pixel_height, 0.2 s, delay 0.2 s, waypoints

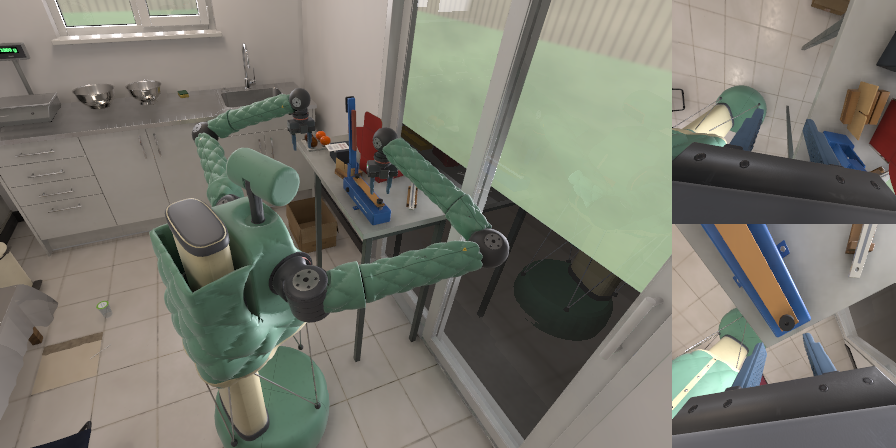R 183 733 1178, 0 100 0, 100 0 8, 52. L -140 693 1478, 0 100 -1, 93 0 37, 56. Base. Camera 885, 1 61 79, 100 -2 0

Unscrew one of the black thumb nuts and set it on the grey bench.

R380196113500500500493 L301145192500501500500 B500500500
